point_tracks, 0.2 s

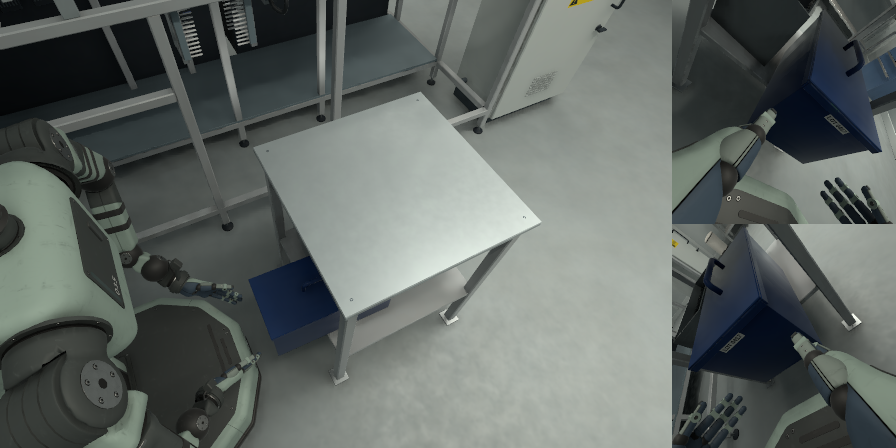R -274 316 1022, -26 -76 60, 75 23 62, 25, tips 46 87 63, 23 120 82, 4 129 86, -14 122 82. L -314 230 1076, 58 74 -34, -58 9 -81, 24, tips 46 -87 63, 22 -118 85, 3 -129 86, -14 -121 82. Camera 1172, 3 -55 -84
0: (232.7, 394.7, 0.950)
1: (219.5, 346.6, 1.008)
2: (235.4, 347.3, 1.036)
3: (0.046, 0.087, 0.063)
4: (0.023, 0.120, 0.082)
5: (0.004, 0.129, 0.086)
6: (-0.014, 0.122, 0.082)
10: (196.9, 273.9, 1.117)
11: (210.9, 310.9, 1.058)
12: (224.3, 306.7, 1.093)
13: (0.046, -0.087, 0.063)
14: (0.022, -0.118, 0.085)
15: (0.003, -0.129, 0.086)
16: (-0.014, -0.121, 0.082)

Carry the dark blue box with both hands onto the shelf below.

0: (229.6, 381.4, 0.971)
1: (216.8, 335.0, 1.029)
2: (232.5, 336.0, 1.057)
3: (0.046, 0.087, 0.062)
6: (-0.014, 0.123, 0.081)
10: (200.1, 281.0, 1.111)
11: (214.3, 318.7, 1.052)
12: (227.7, 314.2, 1.088)
14: (0.023, -0.120, 0.081)
15: (0.003, -0.128, 0.086)
16: (-0.015, -0.121, 0.083)
